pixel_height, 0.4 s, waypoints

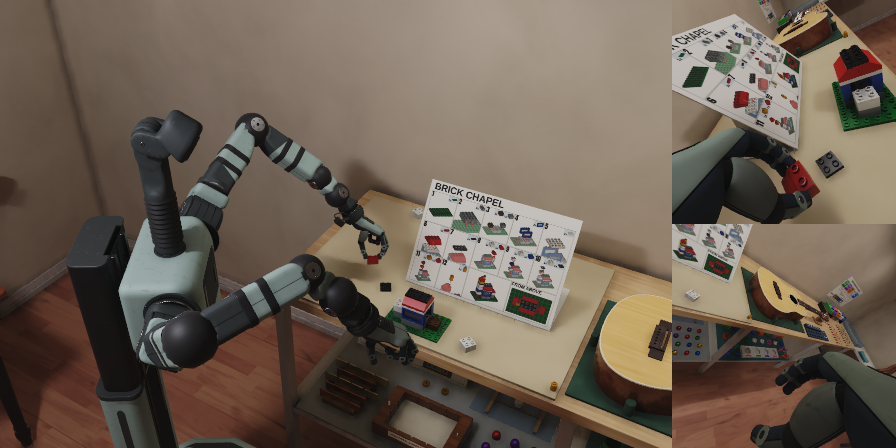R 81 1001 960, -1 100 -1, 100 1 9, 45, tips 12 10 104, 19 68 105, 5 68 105, -8 34 55. L 78 1242 1591, 1 95 -31, -100 0 -3, 26, tips 13 -19 104, 19 -58 105, 6 -58 105, -8 -34 49. Base. Camera 1335, -1 58 81, 100 2 0

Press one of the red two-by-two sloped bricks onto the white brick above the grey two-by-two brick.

R388357333500500500501t500500500i500501500m500501500r500500499 L378261104501467499485t503470489i498516495m499515494r500499498 B500500500
